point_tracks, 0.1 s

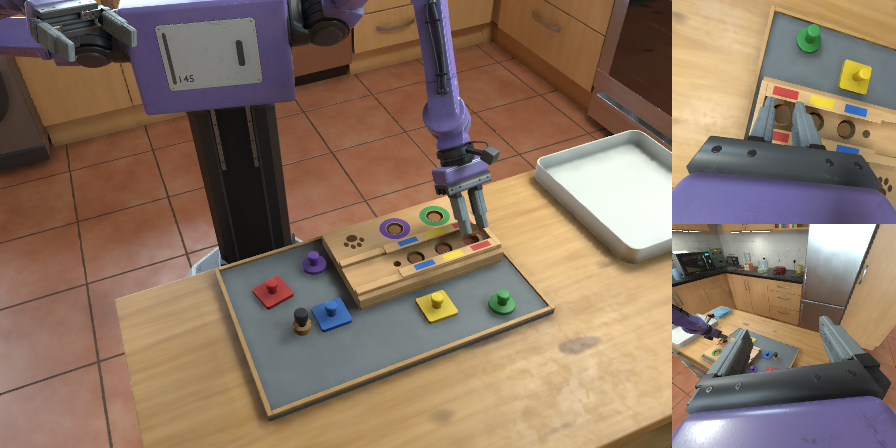R -356 -273 944, 74 53 -41, -64 39 -66, 94. L 261 1 1196, 28 94 19, -90 32 -30, 27. Camera 901, -4 -74 -67
0: (53.7, 9.8, 0.993)
1: (130.9, 34.1, 0.982)
2: (63.4, 49.3, 0.907)
10: (457.3, 162.8, 1.172)
11: (462.0, 227.3, 1.189)
12: (482.4, 219.3, 1.203)

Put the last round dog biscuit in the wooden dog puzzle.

0: (53.7, 9.8, 0.993)
1: (130.8, 34.1, 0.982)
2: (63.2, 49.3, 0.907)
10: (457.3, 164.2, 1.176)
11: (462.7, 228.3, 1.193)
12: (481.8, 220.7, 1.206)
